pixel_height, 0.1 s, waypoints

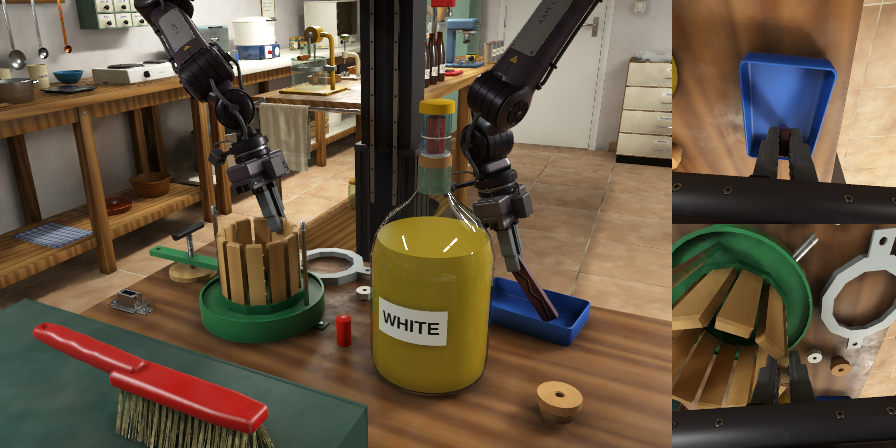R -112 364 969, 31 94 -17, 48 0 88, 9. L 288 414 889, 25 95 -19, 61 0 79, 10. Base. Camera 511, -1 36 93, 100 3 0

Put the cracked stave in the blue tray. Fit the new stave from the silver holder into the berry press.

R277223144500500501499 L499279058500497500498 B500500500
